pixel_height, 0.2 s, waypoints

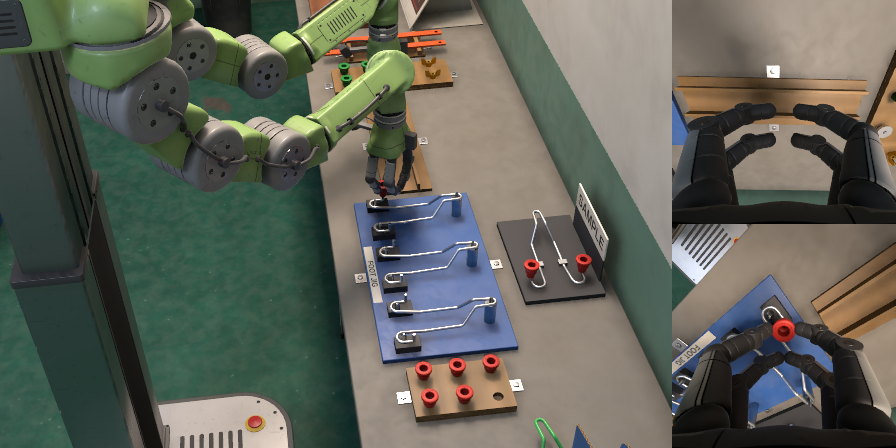R 57 1109 1416, 0 100 0, 49 0 87, 21, tips 18 -19 146, 18 19 146, -18 7 142, -18 -7 142. L 55 1071 1667, 0 100 0, -10 0 100, 16, tips 19 16 130, 18 -16 131, -18 -16 131, -18 16 131. Base. Camera 1179, -3 65 76, 100 4 0

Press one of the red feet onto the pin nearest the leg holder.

R389185068499500499485t500509497i500487495m500499500r500501500 L383097108t500501500i500500500m500500500r500500500 B500500500
